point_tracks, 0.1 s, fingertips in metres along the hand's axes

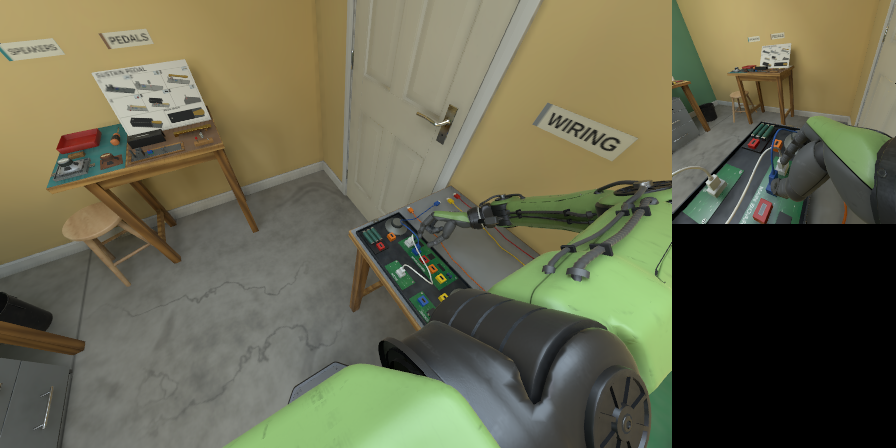R 285 49 711, -50 76 41, -57 -65 51, 13, tips 15 27 125, 15 67 126, 6 44 74, -10 40 66. Base. Head -29 52. Camera 657, 0 -62 -78
0: (451.7, 208.4, 0.662)
1: (428.9, 241.9, 0.703)
2: (420.9, 234.8, 0.720)
3 thumb: (0.015, 0.027, 0.125)
4 index: (0.015, 0.067, 0.126)
5 middle: (0.006, 0.044, 0.074)
6 ring: (-0.010, 0.040, 0.066)
base: (0.000, 0.000, 0.000)
head: (-0.500, 0.899)

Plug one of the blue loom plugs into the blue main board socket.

0: (452.1, 208.1, 0.662)
1: (429.2, 241.7, 0.702)
2: (421.1, 234.5, 0.719)
3 thumb: (0.016, 0.028, 0.125)
